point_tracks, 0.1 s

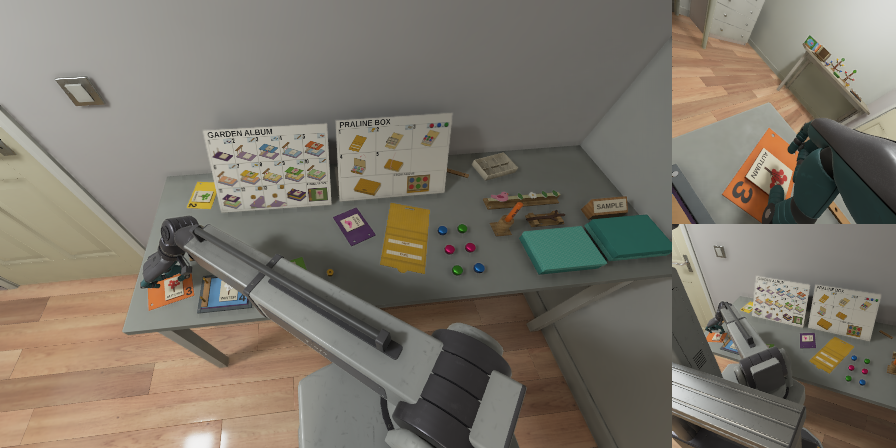R -485 174 888, 0 57 82, -93 31 -21, 26, tips 16 17 107, 16 80 106, 6 36 86, -9 31 79, -18 32 70. Base. Camera 864, 0 -57 -82
0: (149.2, 263.9, 0.789)
1: (178.0, 279.7, 0.893)
2: (161.6, 285.1, 0.883)
3: (0.016, 0.017, 0.107)
4: (0.016, 0.080, 0.106)
5: (0.006, 0.036, 0.086)
6: (-0.009, 0.031, 0.079)
7: (-0.018, 0.032, 0.070)
base: (0.000, 0.000, 0.000)

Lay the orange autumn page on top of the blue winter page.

0: (153.5, 268.1, 0.809)
1: (181.0, 283.4, 0.912)
2: (165.1, 288.6, 0.902)
3: (0.015, 0.017, 0.107)
4: (0.015, 0.079, 0.106)
5: (0.006, 0.036, 0.087)
6: (-0.009, 0.031, 0.078)
7: (-0.018, 0.032, 0.071)
